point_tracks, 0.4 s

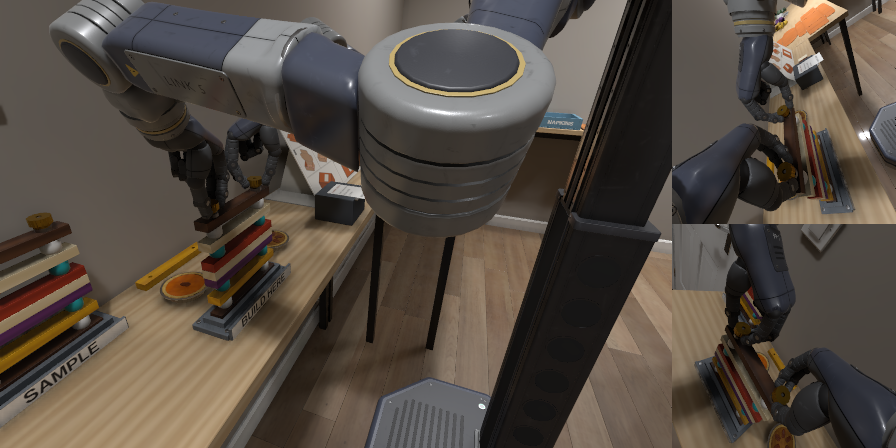R -140 -79 601, -2 90 44, -99 5 -13, 18, tips 15 31 124, 24 64 125, 7 65 125, -10 42 56, -22 42 51. L -183 -28 499, -2 89 45, -4 45 -89, 18, tips 16 -30 124, 23 -63 125, 6 -64 126, -10 -41 57, -21 -40 52. Base. Camera 412, 2 -90 -44
0: (248.4, 105.9, 0.548)
1: (265.8, 177.6, 0.603)
2: (243.6, 178.2, 0.598)
3: (0.015, 0.031, 0.124)
4: (0.024, 0.064, 0.125)
5: (0.007, 0.065, 0.125)
6: (-0.010, 0.042, 0.056)
7: (-0.022, 0.042, 0.051)
10: (195.9, 118.2, 0.445)
11: (204.0, 208.8, 0.482)
12: (213.7, 198.3, 0.516)
13: (0.016, -0.030, 0.124)
14: (0.023, -0.063, 0.125)
15: (0.006, -0.064, 0.126)
16: (-0.010, -0.041, 0.057)
17: (-0.021, -0.040, 0.052)
base: (0.000, 0.000, 0.000)

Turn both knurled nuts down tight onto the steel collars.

0: (248.4, 105.8, 0.548)
1: (259.9, 178.7, 0.597)
2: (249.1, 176.5, 0.606)
3: (0.016, 0.039, 0.122)
4: (0.023, 0.059, 0.124)
5: (0.007, 0.059, 0.123)
6: (-0.011, 0.043, 0.055)
7: (-0.022, 0.041, 0.051)
10: (196.2, 118.4, 0.446)
11: (202.8, 205.8, 0.492)
12: (216.7, 200.8, 0.509)
13: (0.015, -0.043, 0.120)
14: (0.023, -0.059, 0.124)
15: (0.006, -0.057, 0.123)
16: (-0.010, -0.042, 0.056)
